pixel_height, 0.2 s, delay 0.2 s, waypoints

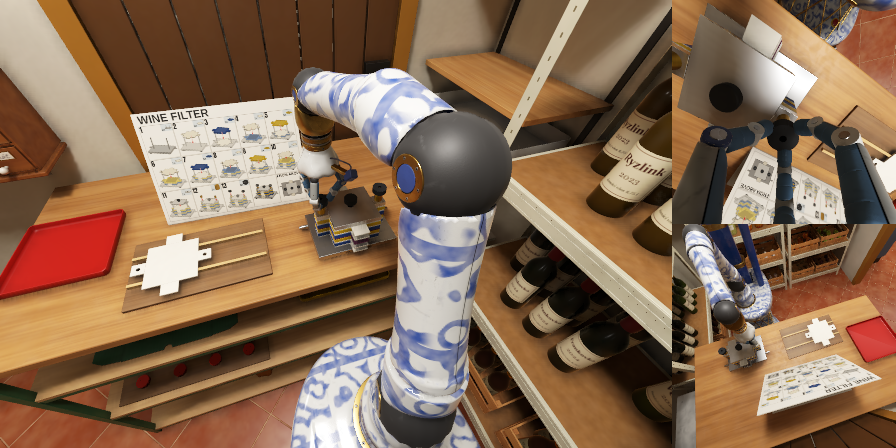R -37 447 487, 1 100 0, -95 1 -33, 27, tips 0 -22 145, 19 10 145, -19 12 145. Base. Camera 593, 0 74 67, 100 0 0

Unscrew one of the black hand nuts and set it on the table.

R319197150500390501485t500522489i470487480m531482478 B500500500
